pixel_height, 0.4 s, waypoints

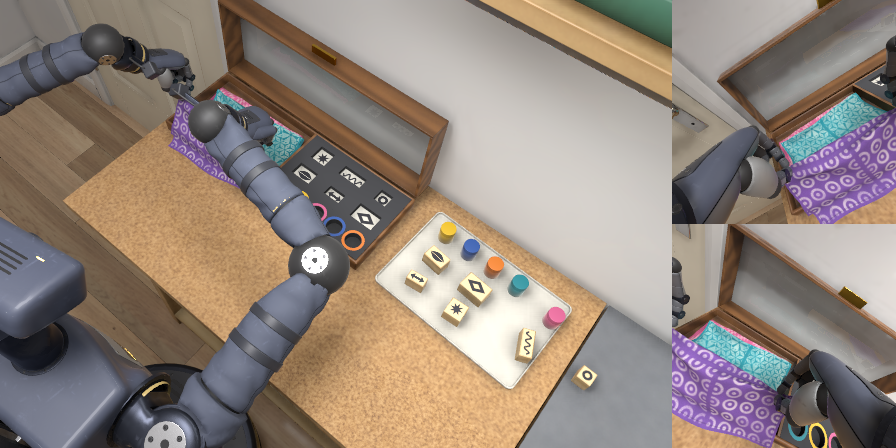R -159 969 757, -10 99 8, 65 0 76, 0, tips 16 40 123, 17 55 124, 7 45 63, -10 43 56, -22 42 51. L -312 968 884, 10 99 -9, -64 0 -77, 0, tips 16 -46 122, 16 -60 124, 7 -45 62, -10 -43 56, -22 -42 51. Base. Camera 1081, 2 86 51, 100 -2 0

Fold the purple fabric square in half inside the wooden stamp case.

R260137096500500500500t500509497i501491497m500500500r499499500l501499501 L195091096500500500500t500494498i501508497m500500500r500500500l501501501 B500500500
